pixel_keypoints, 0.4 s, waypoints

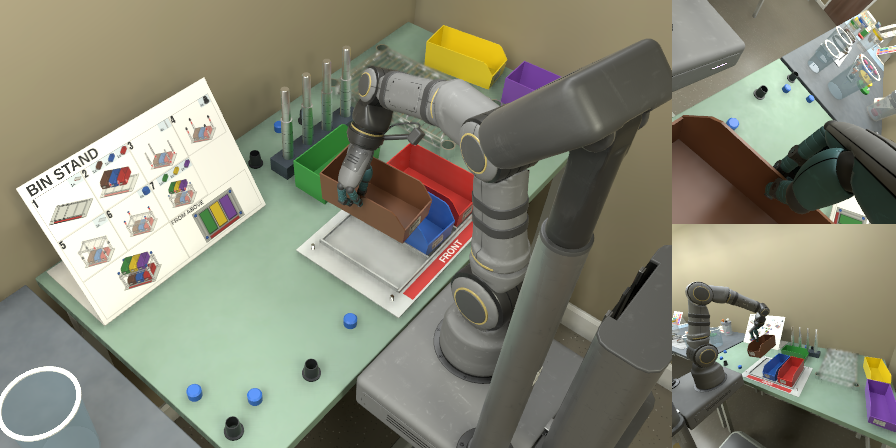R 40 -44 1319, 12 55 82, -64 68 -36, 0, tips 12 34 104, 18 42 105, 4 43 105. Base. Camera 1146, 1 -67 -74

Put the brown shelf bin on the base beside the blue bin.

R518441549526498543519508543t506534478i497476486m501487493 B500500500
